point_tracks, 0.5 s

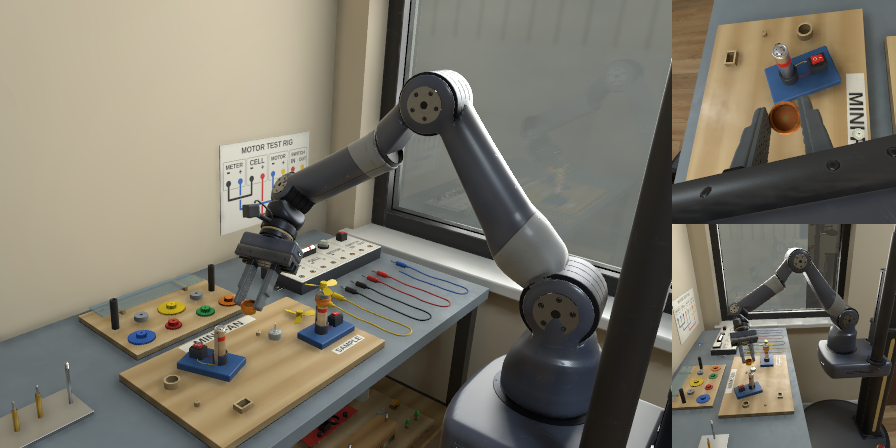R -152 136 1021, -32 86 -40, -92 -18 35, 29. Base. Camera 586, 6 -94 -33
0: (273.3, 240.6, 1.069)
1: (260.8, 302.9, 1.013)
2: (236.9, 296.7, 1.030)
base: (0.000, 0.000, 0.000)

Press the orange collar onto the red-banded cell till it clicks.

0: (297.6, 241.6, 0.987)
1: (251.5, 296.7, 0.966)
2: (247.3, 291.7, 0.983)
